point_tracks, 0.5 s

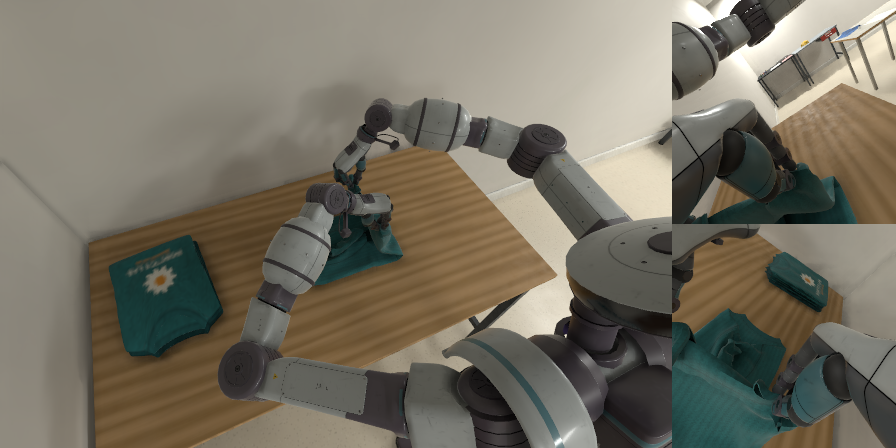R 53 -142 1186, 10 54 83, -91 38 -15, 0, tips 21 43 154, 30 64 155, 7 63 154. L 137 0 1082, 23 47 85, -88 47 -2, 0, tips 21 -45 153, 31 -64 155, 7 -64 154. Base. Camera 1080, 3 -59 -81
0: (348.2, 156.6, 1.086)
1: (353.2, 180.3, 1.187)
2: (347.7, 182.5, 1.184)
3: (0.021, 0.043, 0.154)
4: (0.030, 0.064, 0.155)
5: (0.007, 0.063, 0.154)
10: (373.7, 202.8, 0.980)
11: (376.3, 224.5, 1.082)
12: (381.9, 221.5, 1.082)
13: (0.021, -0.045, 0.153)
14: (0.031, -0.064, 0.155)
15: (0.007, -0.064, 0.154)
base: (0.000, 0.000, 0.000)

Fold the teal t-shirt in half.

0: (326.6, 176.4, 1.114)
1: (334.1, 197.1, 1.216)
2: (328.9, 199.4, 1.214)
3: (0.026, 0.080, 0.138)
4: (0.028, 0.040, 0.144)
5: (0.007, 0.052, 0.148)
10: (349.0, 223.2, 1.010)
11: (355.4, 241.6, 1.112)
12: (360.9, 238.5, 1.112)
13: (0.025, -0.081, 0.138)
14: (0.028, -0.040, 0.144)
15: (0.007, -0.054, 0.148)
